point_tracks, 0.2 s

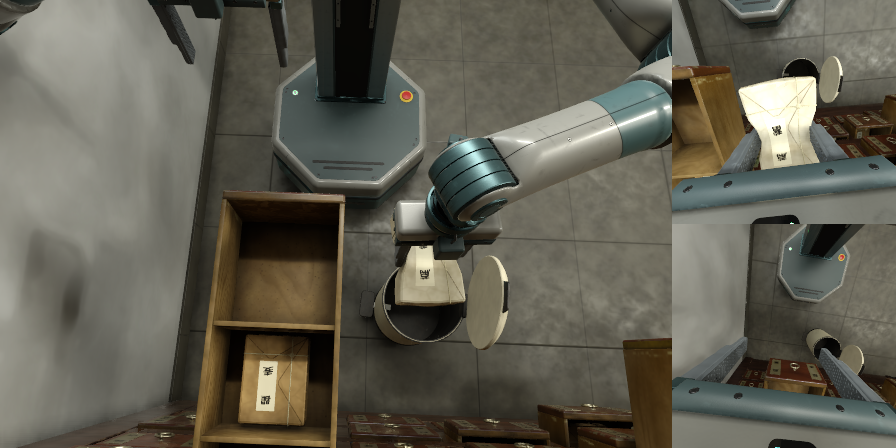R -147 -250 652, 0 28 96, 100 4 -1, 128. L 141 53 705, 0 38 92, 100 -2 1, 70. Camera 1671, 0 -28 -96
0: (213.3, -10.9, 0.537)
1: (185.0, 51.5, 0.654)
2: (285.1, 54.9, 0.651)
10: (440.6, 228.1, 0.594)
11: (452.1, 255.7, 0.706)
12: (395.5, 256.8, 0.705)

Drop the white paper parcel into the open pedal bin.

0: (213.5, -11.1, 0.537)
1: (185.1, 51.4, 0.653)
2: (285.2, 54.8, 0.651)
10: (469.1, 235.1, 0.639)
11: (475.8, 259.7, 0.750)
12: (422.9, 260.8, 0.749)
